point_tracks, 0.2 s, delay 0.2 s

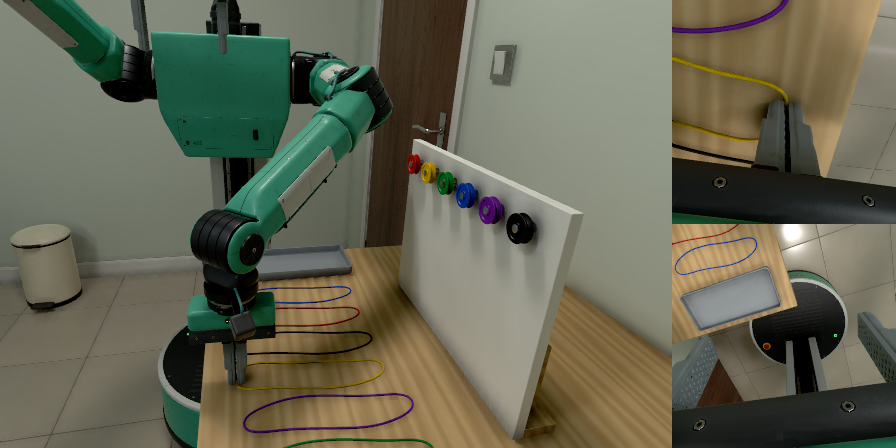R -241 -284 665, -4 93 37, -99 0 -10, 110. L -143 215 604, -4 93 37, -98 3 -18, 1. Camera 1241, 4 -93 -37
0: (175.1, -45.0, 0.620)
1: (224.7, 45.2, 0.671)
2: (140.0, 41.4, 0.658)
10: (231.5, 300.8, 0.560)
11: (228.1, 373.4, 0.603)
12: (243.3, 371.9, 0.606)

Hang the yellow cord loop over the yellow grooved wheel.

0: (175.1, -45.0, 0.620)
1: (224.7, 45.3, 0.671)
2: (139.9, 41.5, 0.658)
10: (236.0, 291.9, 0.556)
11: (233.5, 365.5, 0.599)
12: (247.9, 364.1, 0.603)
